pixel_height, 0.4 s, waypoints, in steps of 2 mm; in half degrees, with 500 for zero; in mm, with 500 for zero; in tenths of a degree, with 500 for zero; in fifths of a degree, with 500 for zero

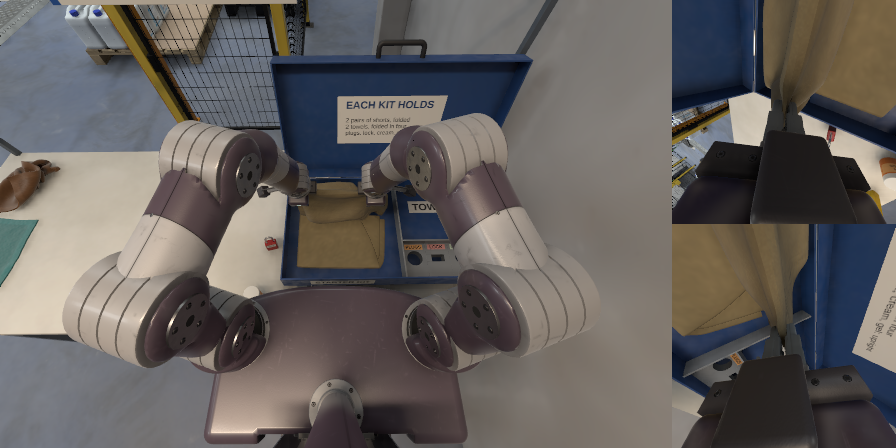R 115 668 457, 12 89 43, -1 -44 90, 9. L -100 667 458, -3 89 45, 0 45 -89, 8. Base. Head 0 62. Camera 1663, 0 88 47, 100 0 0

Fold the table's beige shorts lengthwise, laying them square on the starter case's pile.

R374204489501502500496 L302203489502501500497 B500500500
